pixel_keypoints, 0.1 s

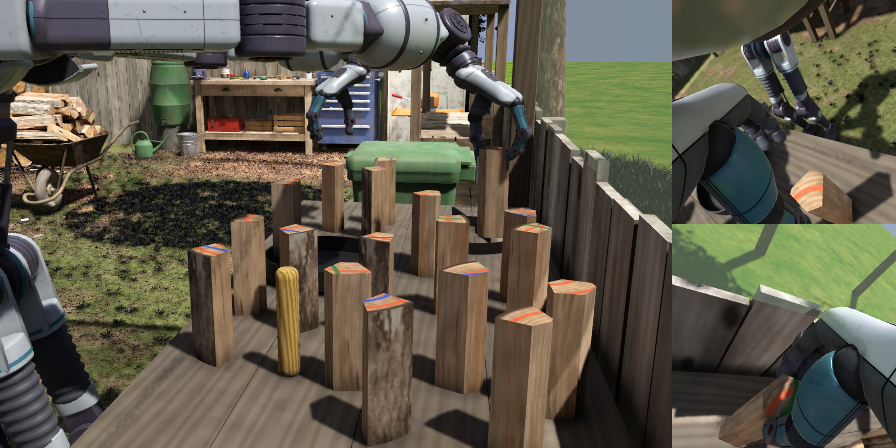R 324 -152 1398, 1 97 25, 79 15 -59, 50, tips 22 22 153, 30 90 154, 6 94 155. L -9 -242 1787, 1 97 26, 77 -17 61, 91, tips 22 -2 153, 30 -113 154, 6 -114 154. Base. Camera 1344, -1 -97 -26

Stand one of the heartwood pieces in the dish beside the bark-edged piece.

R657247489639339482667340496t503536491i500477494m500487497 L495289500513357501478362499t500500500m500500500 B500500500
